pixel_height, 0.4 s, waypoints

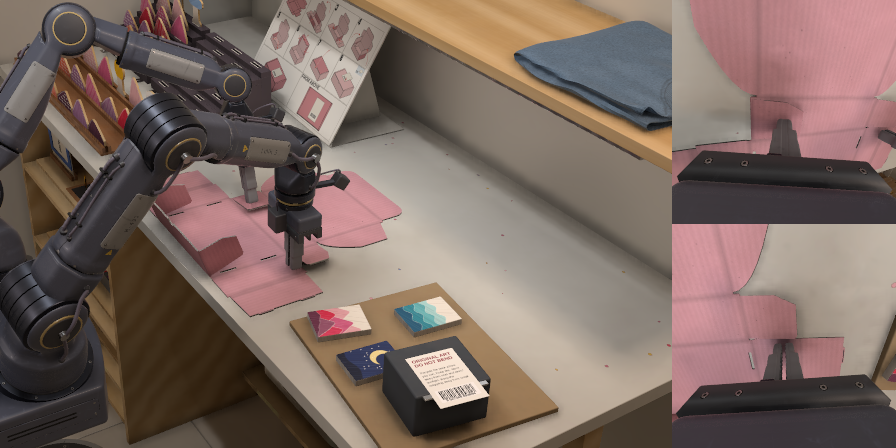R -54 1021 1560, -1 100 2, 52 3 -85, 5. L -145 1021 1786, 16 95 -26, 49 -30 -81, 0. Base. Camera 1043, 1 52 86, 100 -2 0

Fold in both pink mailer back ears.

R317267019510500506495 L251197017500500500501 B500500500
